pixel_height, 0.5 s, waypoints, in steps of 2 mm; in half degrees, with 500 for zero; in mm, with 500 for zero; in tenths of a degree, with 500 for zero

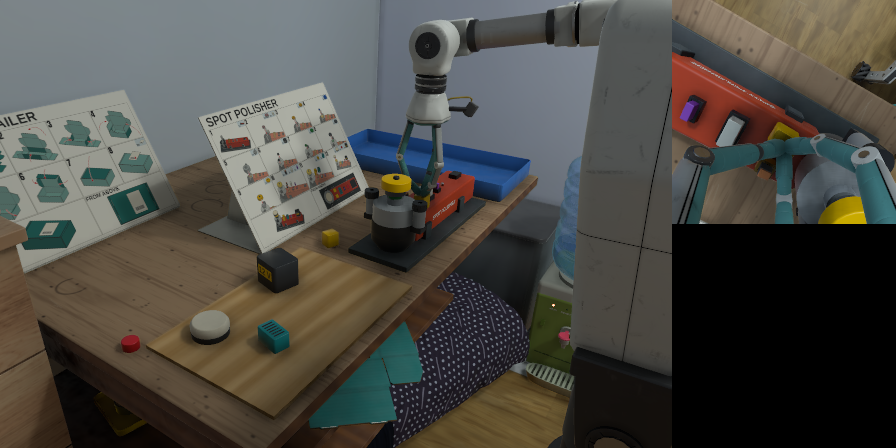R 181 432 1059, 0 100 0, -59 0 -81, 0, tips 0 -4 200, 5 3 200, -5 3 200. Base. Camera 1297, 0 44 90, 100 0 0

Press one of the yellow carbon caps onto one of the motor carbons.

R421198422500500500513t500515494i482490492m517490492 B500500500
